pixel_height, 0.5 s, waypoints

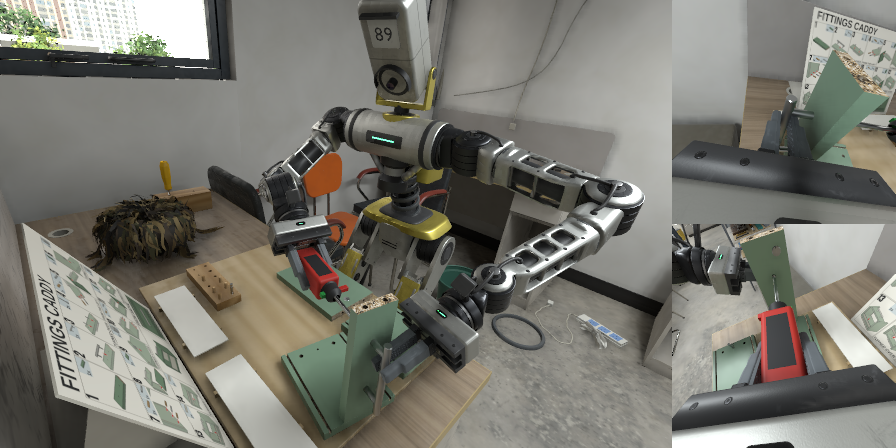R -12 353 504, 42 55 -73, -87 1 -49, 42. L 91 371 330, -82 35 -46, -49 0 87, 11. Base. Camera 533, 3 43 90, 100 -6 0

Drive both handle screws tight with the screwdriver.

R319279180500501500490 L380361162500503501489 B500500500
